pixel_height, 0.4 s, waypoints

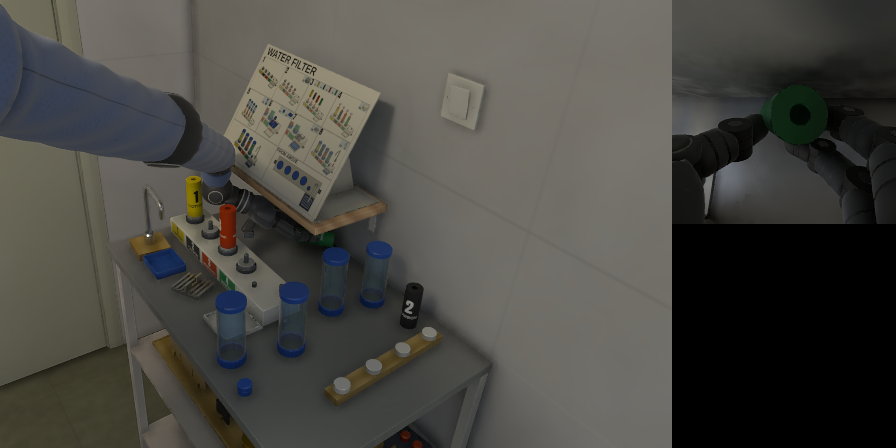R -1 770 1258, 89 45 11, -15 6 99, 21, tips 0 -24 176, 15 27 178, -15 11 178. Base. Camera 814, 4 51 86, 100 -8 0

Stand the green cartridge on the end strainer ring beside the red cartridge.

R308234035500500500485t500505499i500496499m500497499 B500500500
